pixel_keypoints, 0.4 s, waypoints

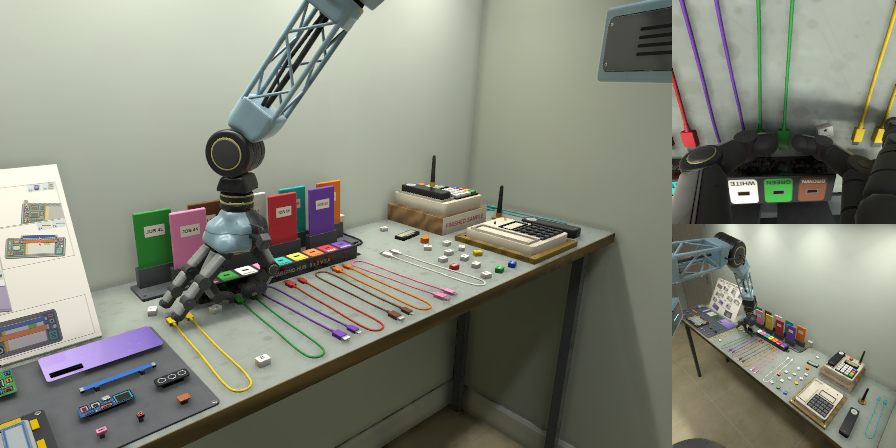R -184 141 925, -4 96 27, -80 13 -59, 15, tips 0 -19 155, 30 125 157, 0 19 160, -30 125 157. Base. Camera 1231, 0 -96 -29

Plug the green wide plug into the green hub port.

R402523502413610503393618500t500495505i500501500m500500500r500501500 B500500500
